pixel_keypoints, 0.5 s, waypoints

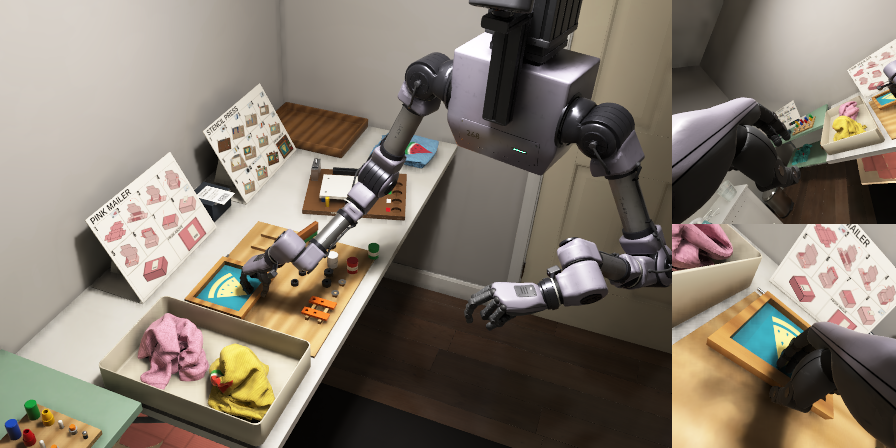R -236 199 2116, -1 81 59, -92 -24 31, 29, tips 15 25 124, 22 69 126, 5 69 125, -11 40 66, -27 38 60. L 304 200 1497, -54 69 48, 84 43 34, 40, tips 15 -19 124, 23 -74 126, 5 -74 125, -11 -40 66, -27 -38 59. Base. Camera 1450, 1 -81 -59

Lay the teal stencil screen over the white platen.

R418554502426604503415599501t500503500i499495500m500496500r500500500l500500500 L681586500653648499633634501t500499500i500501500m500500500r500500500l500500500 B500500500
